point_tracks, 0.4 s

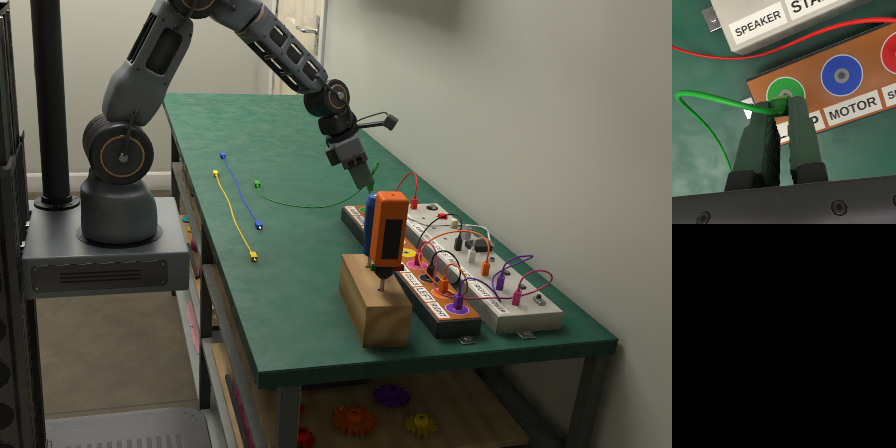R 58 -94 1565, 41 84 37, 8 37 -93, 11. Base. Camera 576, 8 -93 -36
0: (339.3, 127.4, 1.521)
1: (361.7, 175.9, 1.579)
2: (363.4, 180.5, 1.551)
base: (0.000, 0.000, 0.000)

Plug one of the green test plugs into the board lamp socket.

0: (337.0, 140.0, 1.532)
1: (360.2, 188.3, 1.585)
2: (361.2, 191.4, 1.567)
